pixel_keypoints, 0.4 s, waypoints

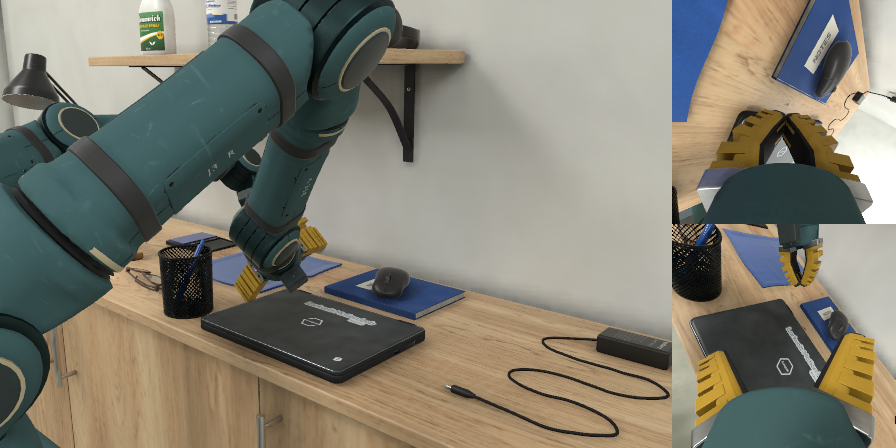R -81 65 1012, 3 28 96, 81 -58 14, 87. L -63 53 1224, 59 80 -9, 73 -58 -36, 0. Camera 410, 0 -97 -23

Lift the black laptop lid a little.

R360552515368601523413524506 L430479503470553504462561505
